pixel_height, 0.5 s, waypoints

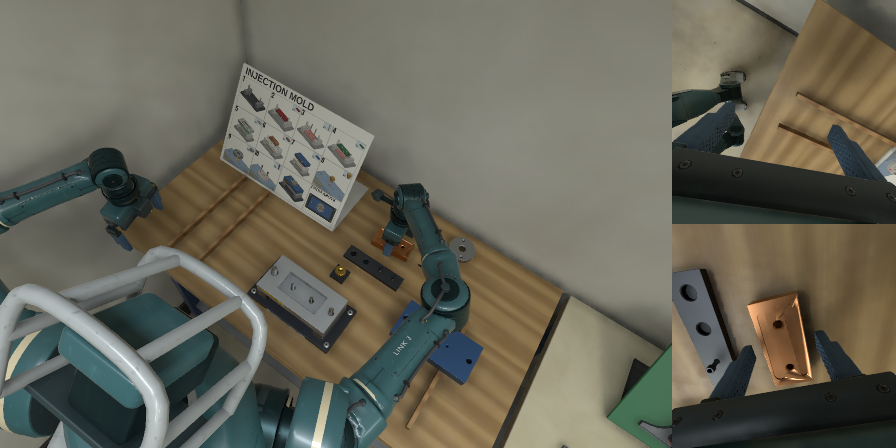R 231 1011 577, 0 100 0, 50 0 87, 71. L -383 879 520, 0 100 1, 37 0 93, 110. Base. Camera 1042, 6 85 52, 100 -7 0

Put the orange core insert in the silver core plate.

R392241028500500501460 L142224164500500500500 B500500500
